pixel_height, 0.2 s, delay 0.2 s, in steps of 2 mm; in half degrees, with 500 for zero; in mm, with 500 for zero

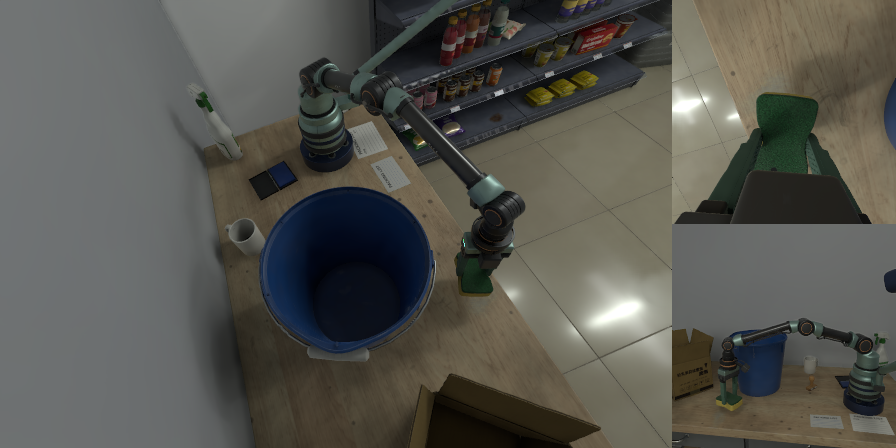R 215 676 265, 3 100 -4, -100 3 5, 48. Camera 1664, -12 85 52, 99 14 0

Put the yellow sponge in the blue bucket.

R484250544496500497499
